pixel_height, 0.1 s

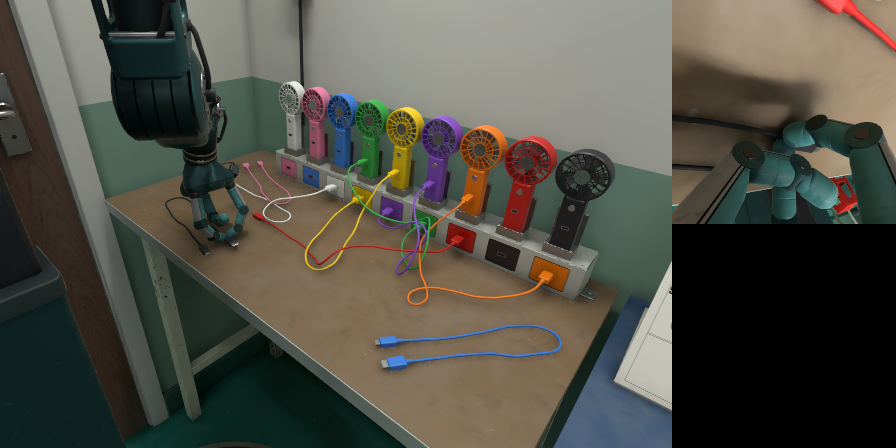R -206 434 684, 28 90 -33, 58 -44 -69, 14, tips 0 29 106, 7 4 143, -7 4 142. Base. Camera 439, 1 50 86, 100 -1 0

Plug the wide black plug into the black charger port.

R224236007500500500497t500500500i487493491m513493491 B500500500
